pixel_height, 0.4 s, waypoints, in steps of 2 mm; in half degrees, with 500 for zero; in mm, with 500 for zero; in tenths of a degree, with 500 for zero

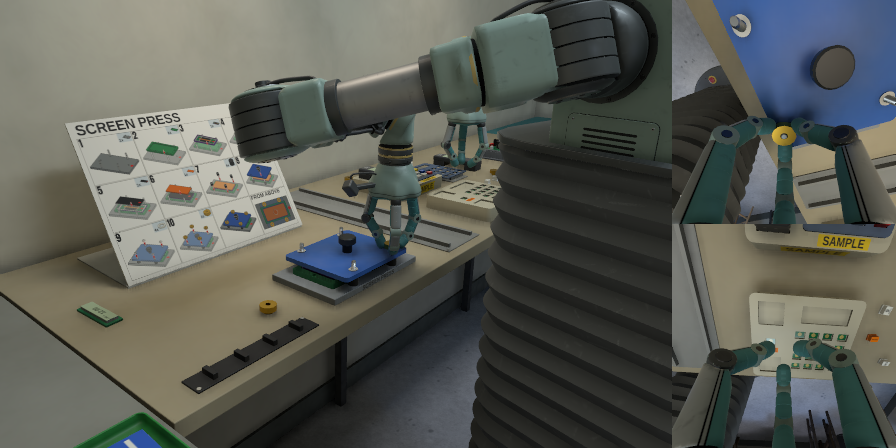R 306 309 1320, 0 100 0, 92 0 40, 25, tips 0 -20 147, 18 10 147, -18 10 146. L 102 373 937, 0 100 0, -87 0 50, 22, tips 0 18 146, 16 -10 146, -18 -9 146. Base. Camera 1229, 0 34 94, 100 0 0

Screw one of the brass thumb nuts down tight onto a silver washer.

R462159460500500500501t500501500i500499500m500500500 L391242429500612500485t500490496i491508495m513505494 B500500500
